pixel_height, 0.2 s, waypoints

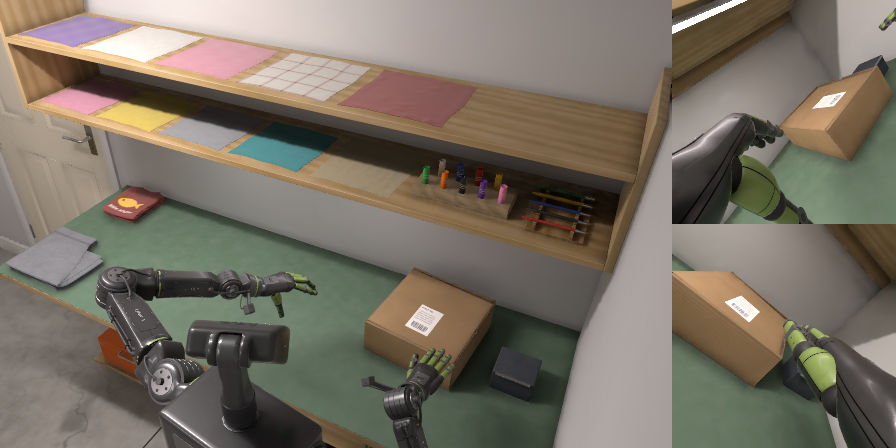R 229 1215 971, 22 92 33, 48 -39 78, 30, tips 55 104 74, 27 143 97, 5 153 102, -18 145 98, -40 123 85. L -111 1163 1237, 47 87 17, -81 50 -31, 96, tips 15 12 123, 21 -106 124, 4 -106 125, -13 -107 122, -28 -104 102. Base. Camera 1384, 0 58 82, 100 0 0

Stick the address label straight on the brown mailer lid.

R422387169500500500501t500500501i500500500m500500499r500500500 L297302220500500500500t500500500i500501500m500501500r500501500l500500500 B500500500
